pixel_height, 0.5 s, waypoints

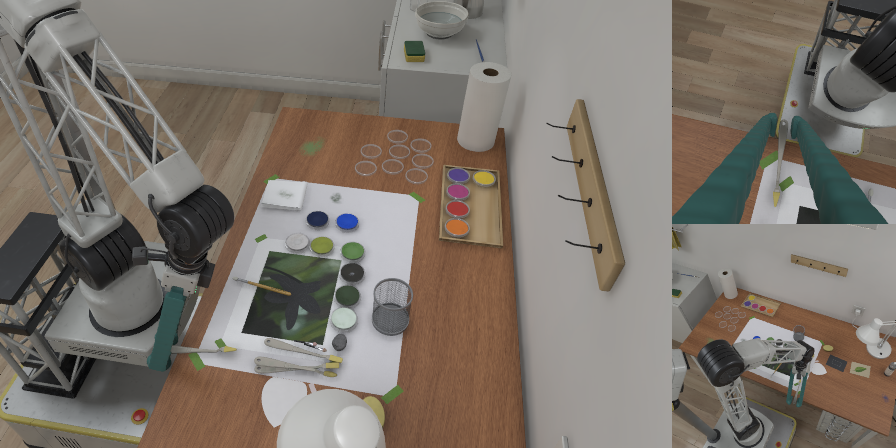R -365 1001 621, -35 94 2, 6 0 100, 32. Camera 1013, 0 71 70, 100 0 0

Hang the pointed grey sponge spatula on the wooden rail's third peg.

R163346011500500500481
